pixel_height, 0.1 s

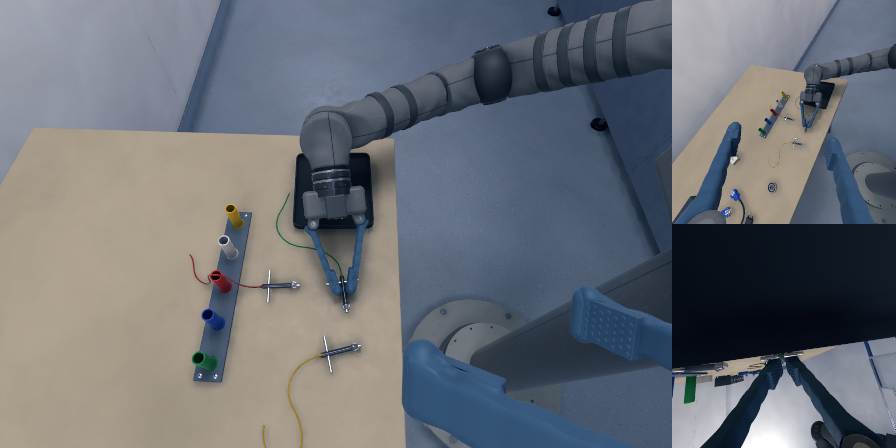R 8 586 201, 11 52 -85, 99 0 12, 5. L 97 198 36, -51 68 53, 86 41 31, 124. Camera 606, -1 88 48, 100 1 0

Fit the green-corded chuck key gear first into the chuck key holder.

R342280044508495507495 L524344408
